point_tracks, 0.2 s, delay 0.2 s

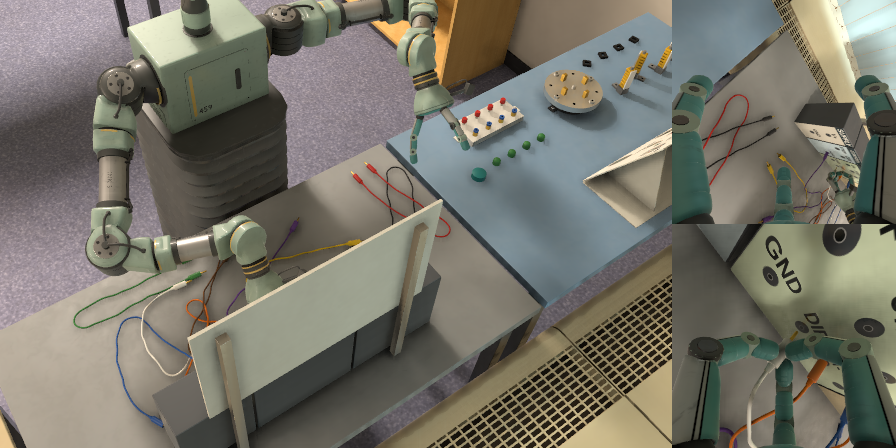R -116 244 1585, 34 91 22, -53 38 -76, 10, tips 0 -14 132, 9 5 132, -12 7 132. L 263 -181 1689, 32 94 15, 35 2 -93, 142, tips 0 82 147, 71 -41 147, -71 -41 147. Base. Camera 2317, 3 -61 -79
0: (262.8, 284.5, 1.558)
1: (286.5, 329.4, 1.596)
2: (278.7, 336.1, 1.573)
3: (0.000, -0.014, 0.132)
4: (0.009, 0.005, 0.132)
5: (-0.012, 0.007, 0.132)
10: (430.6, 98.0, 1.672)
11: (463.8, 143.9, 1.613)
12: (429.6, 149.2, 1.765)
13: (0.000, 0.082, 0.147)
14: (0.071, -0.041, 0.147)
15: (-0.071, -0.041, 0.147)
base: (0.000, 0.000, 0.000)

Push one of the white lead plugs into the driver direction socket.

0: (264.0, 284.8, 1.554)
1: (286.4, 330.8, 1.588)
2: (281.2, 335.4, 1.573)
3: (0.000, -0.007, 0.127)
4: (0.010, 0.005, 0.132)
5: (-0.005, -0.002, 0.125)
10: (430.6, 98.0, 1.672)
11: (463.7, 143.9, 1.613)
12: (429.5, 149.2, 1.765)
